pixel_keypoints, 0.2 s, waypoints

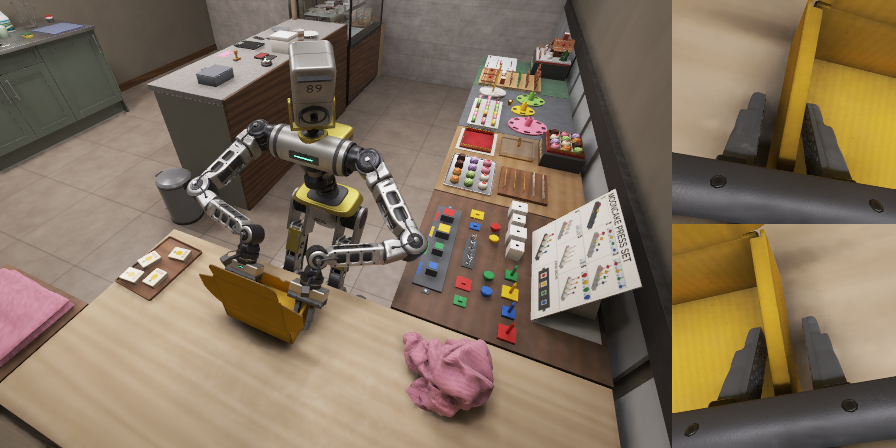R -311 231 1065, -25 96 15, -91 -28 29, 30. L -104 295 1001, -24 96 17, -91 -28 30, 30. Base. Camera 1780, 0 -72 -69

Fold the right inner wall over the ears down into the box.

R411546499410603497397595497 L475581500458633496473642496 B500500500
